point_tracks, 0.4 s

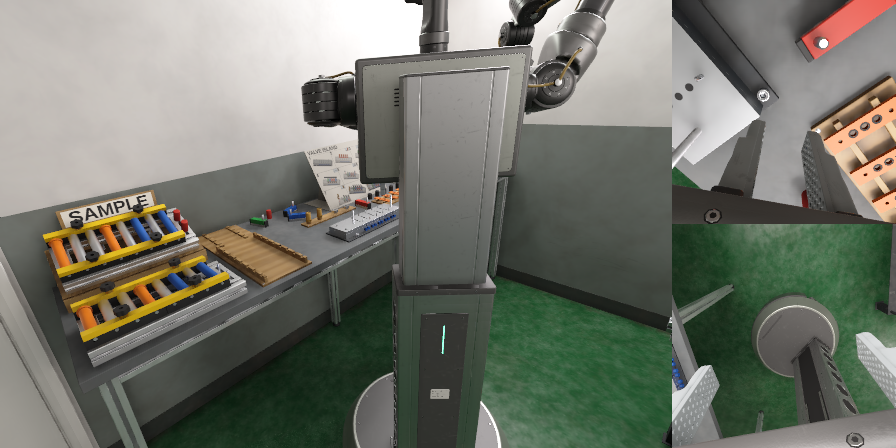R 531 -352 1042, 7 92 37, 74 20 -64, 110. L 208 -146 1492, 7 93 37, 13 -38 92, 31. Base. Camera 525, -7 -92 -38
0: (511.1, 67.0, 0.997)
1: (484.7, 109.7, 1.083)
2: (529.5, 109.2, 1.000)
10: (381.3, 163.5, 1.448)
11: (381.8, 188.6, 1.516)
12: (381.8, 191.9, 1.469)
base: (0.000, 0.000, 0.000)

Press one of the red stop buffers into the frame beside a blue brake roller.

0: (511.5, 66.7, 0.995)
1: (484.9, 109.6, 1.081)
2: (529.9, 109.1, 0.998)
10: (381.2, 163.3, 1.446)
11: (381.7, 188.5, 1.514)
12: (381.7, 191.8, 1.468)
base: (0.049, -0.004, -0.174)
